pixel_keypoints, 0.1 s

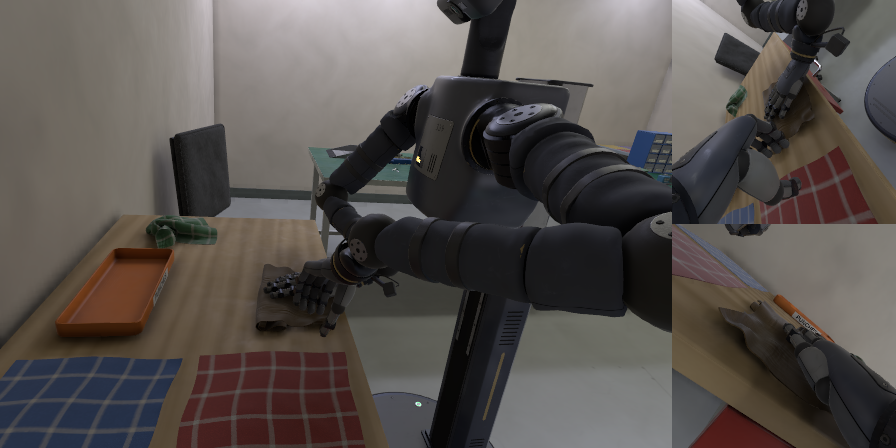R -69 207 901, -53 83 20, -81 -42 -40, 30, tips 56 104 74, 27 144 96, 4 154 101, -17 146 97, -40 123 85. L -25 160 687, -34 89 29, 23 38 -89, 44, tips 15 -17 124, 21 -76 125, 4 -76 125, -13 -76 122, -28 -79 109. Base. Camera 1279, 9 -93 -36

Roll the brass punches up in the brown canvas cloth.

R496572500477641499460631502t499500500i500499501m500499501r500499501 L509547500489654504481623497t500500500i500500500m500500500r500500500l500501500 B500500500
